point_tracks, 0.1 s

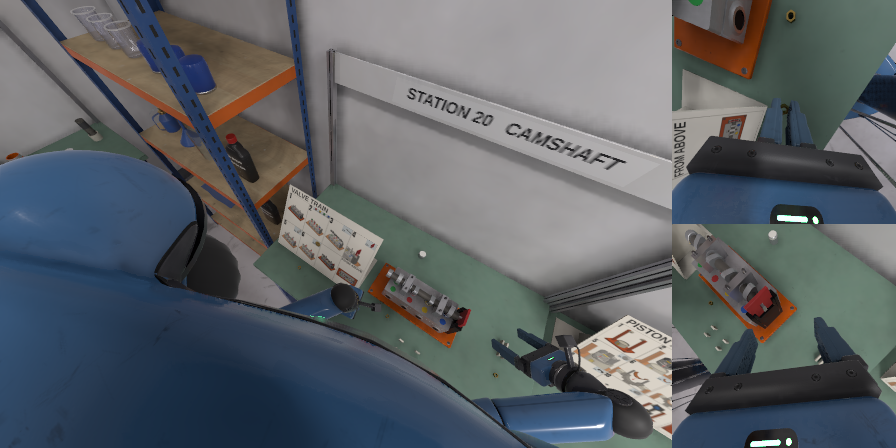R 504 337 649, -20 -12 97, 95 -26 16, 80. L 75 297 825, 25 41 88, -41 87 -28, 12. Base. Camera 936, 0 -52 -85
0: (556.7, 370.7, 0.532)
1: (494.2, 345.2, 0.641)
2: (522.9, 333.3, 0.657)
10: (349.0, 300.1, 0.720)
11: (353.8, 307.7, 0.821)
12: (357.2, 299.3, 0.830)
base: (0.000, 0.000, 0.000)

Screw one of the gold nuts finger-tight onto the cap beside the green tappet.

0: (556.7, 370.6, 0.533)
1: (494.3, 345.2, 0.641)
2: (522.9, 333.2, 0.657)
10: (362.4, 294.2, 0.701)
11: (369.6, 300.4, 0.802)
12: (370.9, 294.7, 0.808)
